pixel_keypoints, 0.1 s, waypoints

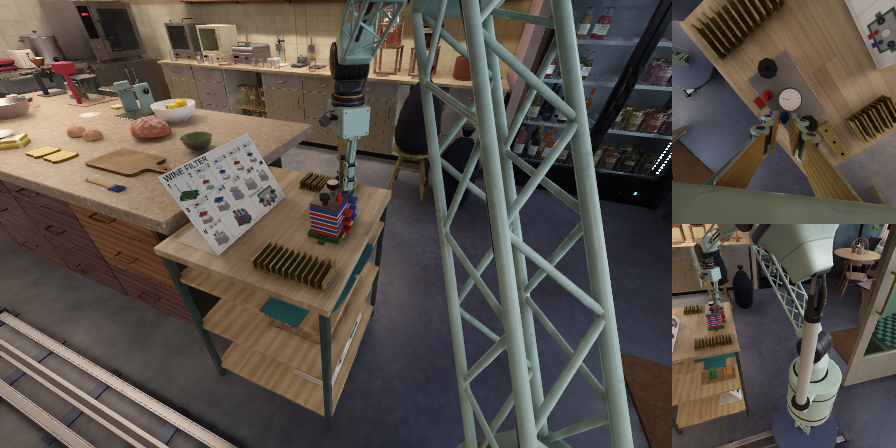R 32 -136 922, 0 80 60, -38 -55 74, 19. Base. Head -16 37. Camera 1465, 0 -80 -60

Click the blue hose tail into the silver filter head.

R510378493510434498507428490 B500500500 E501500
